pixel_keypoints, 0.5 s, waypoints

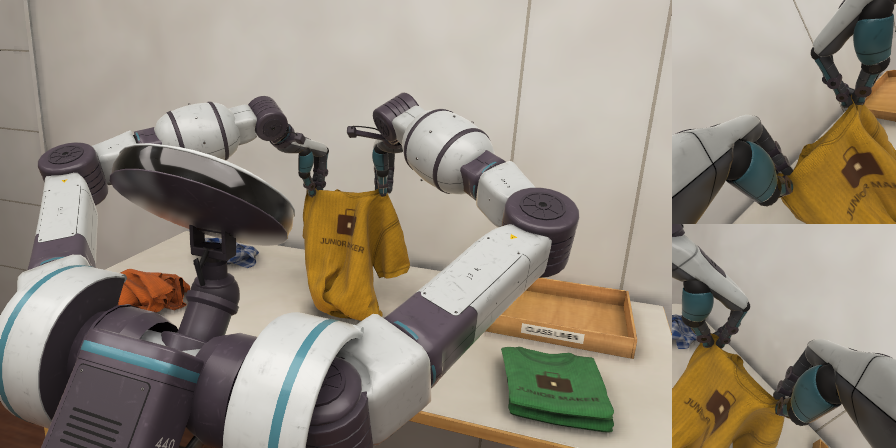R 117 -94 1520, -1 87 49, 7 -48 87, 0, tips 21 48 154, 32 63 155, 6 62 153. L -54 -95 1598, 10 89 45, -61 41 -68, 0, tips 21 -45 153, 29 -64 155, 6 -60 154. Base. Camera 1487, 3 -95 -30

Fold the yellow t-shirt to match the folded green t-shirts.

R546326489545397494545392493t502521492i497484494m500496499 L469334496474401500479397499t503481494i500514494m501506497 B500500500
